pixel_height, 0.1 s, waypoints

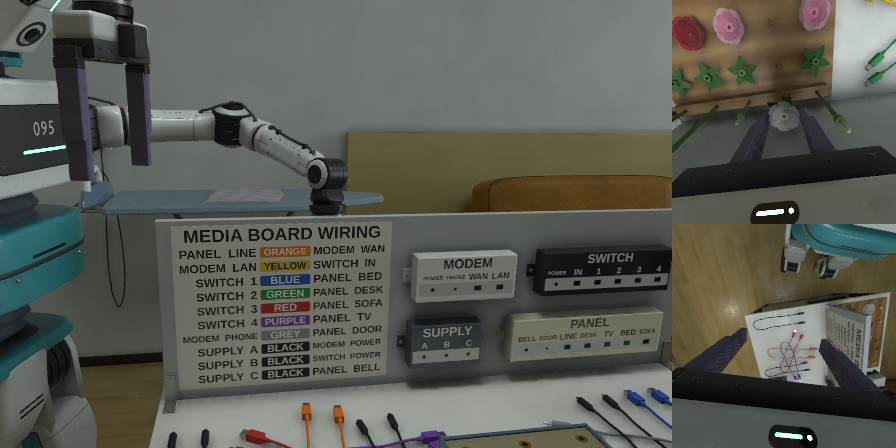R -268 85 666, 0 100 0, 13 0 99, 128. L -8 402 990, 3 99 -15, 98 0 18, 53. Base. Camera 538, 0 23 97, 100 -2 0

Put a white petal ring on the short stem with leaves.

R113161453 L327310132501501500499 B500500500
